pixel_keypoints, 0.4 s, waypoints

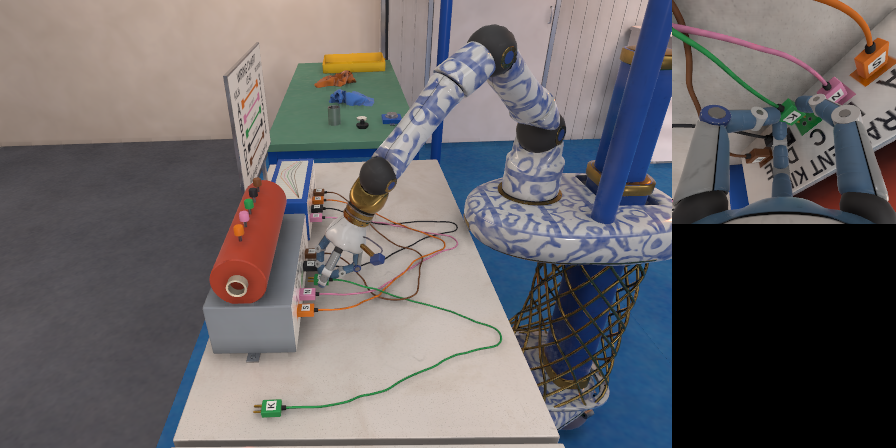R -23 113 1005, -42 82 39, -88 -26 -40, 18, tips 0 -13 135, 22 10 146, -14 1 143. Base. Camera 1500, -4 -86 -50

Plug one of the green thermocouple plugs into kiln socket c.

R506507498488576496479573502t500501499i485496495m517496490 B500500500
